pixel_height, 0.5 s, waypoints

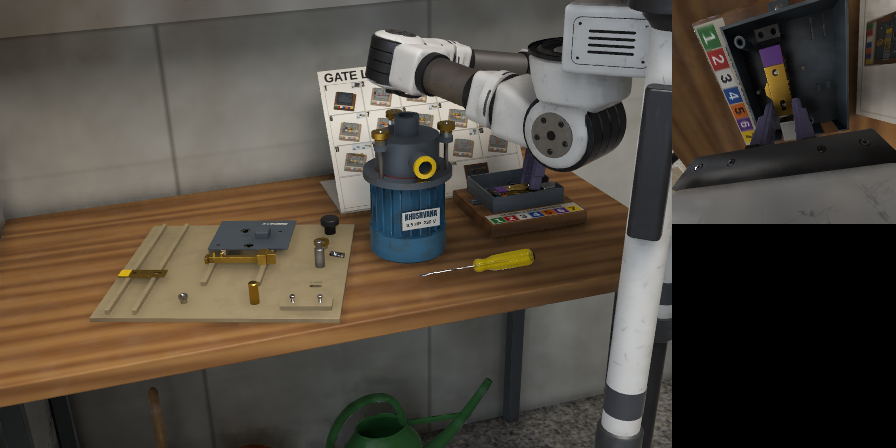R 361 595 1482, -14 99 -4, -26 0 97, 23. Base. Camera 663, -2 41 91, 100 5 0

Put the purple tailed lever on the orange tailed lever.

R530181064500500500477
